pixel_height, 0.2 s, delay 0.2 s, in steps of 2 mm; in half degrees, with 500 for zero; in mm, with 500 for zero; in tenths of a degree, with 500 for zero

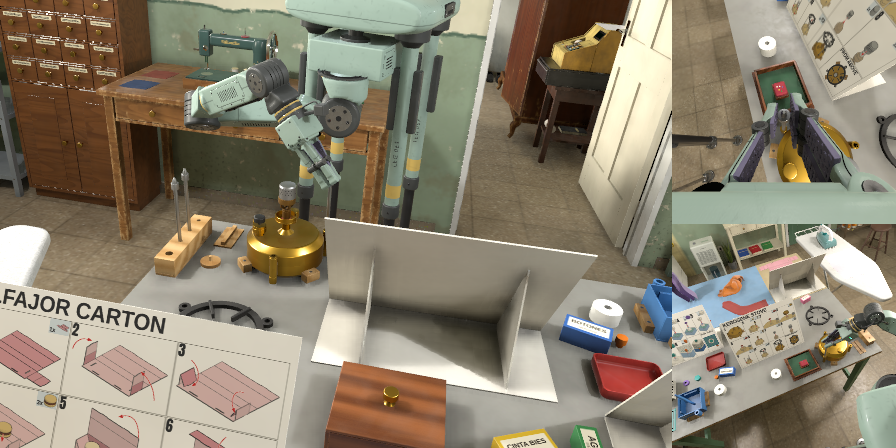R 23 488 1123, 59 74 -32, -47 0 -88, 15. Base. Camera 1485, 3 47 88, 100 -7 0

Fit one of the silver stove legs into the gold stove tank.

R329175498500500500511
